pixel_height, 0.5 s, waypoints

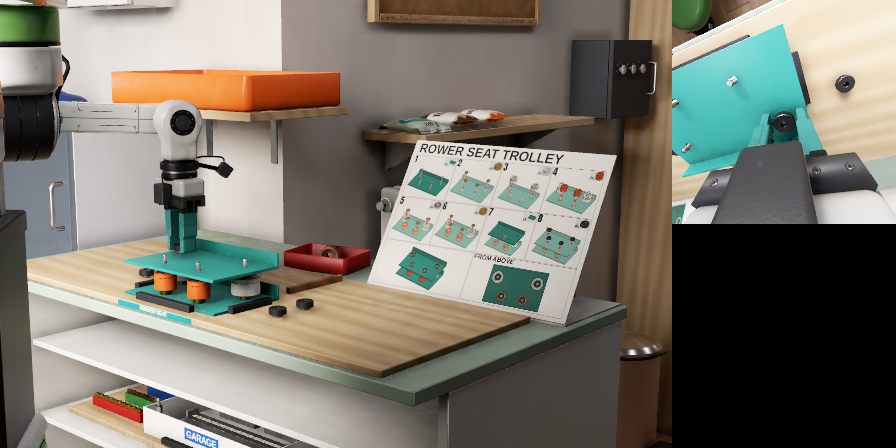R -282 359 1825, 0 100 0, -63 0 78, 35. Base. Camera 449, 0 17 98, 100 0 0

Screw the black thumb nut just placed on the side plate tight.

R181243091500392500500 B500500500
